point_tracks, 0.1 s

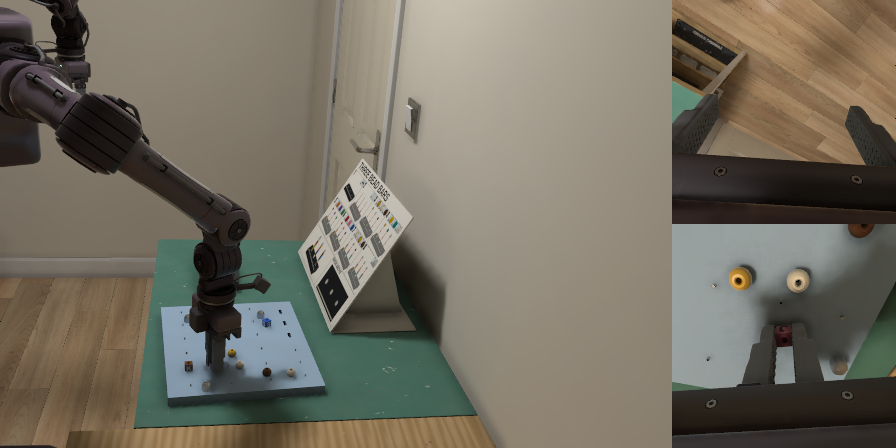R -222 252 1321, -8 93 36, 56 34 -76, 13. L -678 -301 1857, -9 93 36, -61 -33 72, 110. Base. Camera 764, 8 -93 -36
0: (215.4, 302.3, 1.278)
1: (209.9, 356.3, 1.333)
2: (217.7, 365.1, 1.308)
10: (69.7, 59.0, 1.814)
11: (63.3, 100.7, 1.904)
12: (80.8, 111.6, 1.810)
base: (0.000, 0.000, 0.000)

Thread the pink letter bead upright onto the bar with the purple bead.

0: (215.8, 290.8, 1.278)
1: (211.9, 347.0, 1.328)
2: (216.7, 352.2, 1.313)
10: (69.7, 59.0, 1.814)
11: (63.3, 100.8, 1.904)
12: (80.8, 111.6, 1.810)
